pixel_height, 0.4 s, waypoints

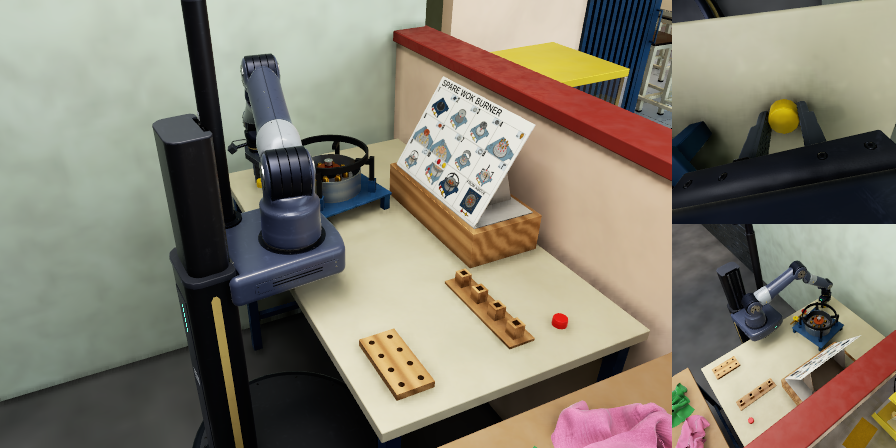R -273 950 1808, 1 100 -1, -57 1 82, 34. Base. Camera 965, -1 53 85, 100 2 0

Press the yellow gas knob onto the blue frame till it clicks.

R258171065500498500466 B500500500
